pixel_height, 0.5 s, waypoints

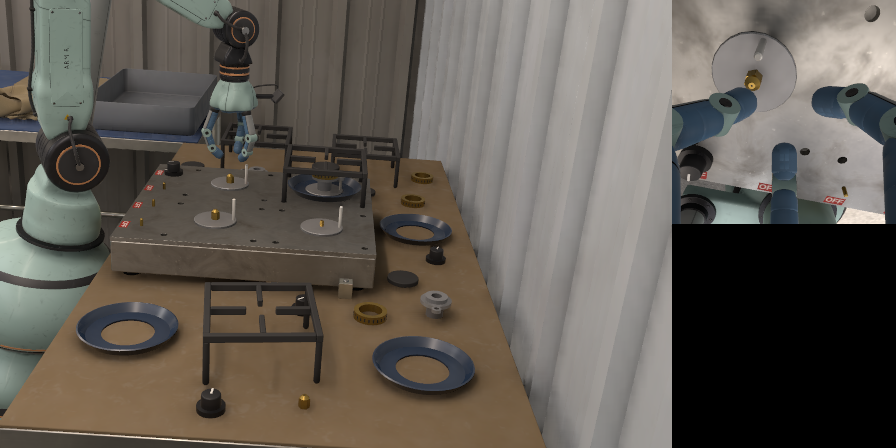R -177 496 1598, 0 100 0, -24 0 -97, 40, tips 0 -28 146, 25 14 146, -24 14 146. Base. Camera 659, 3 37 93, 100 -7 0

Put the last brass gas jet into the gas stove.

R250181167500447500501t500500500i500500500m500500500 B500500500
